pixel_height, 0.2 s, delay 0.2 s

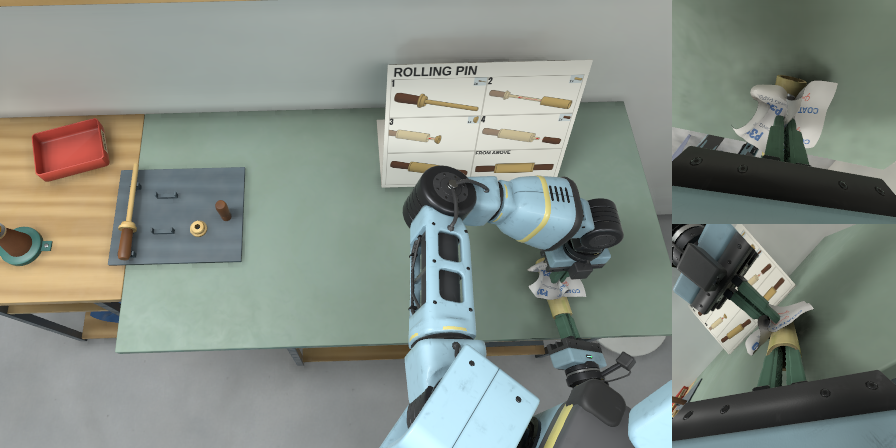R 478 1057 224, -9 19 98, 85 53 -3, 7. L 473 1036 292, 3 98 -19, 100 -1 8, 3. Base. Camera 1097, 0 93 37, 100 0 0

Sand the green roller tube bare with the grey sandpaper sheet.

R561309041499502507515 L564300066499500501503
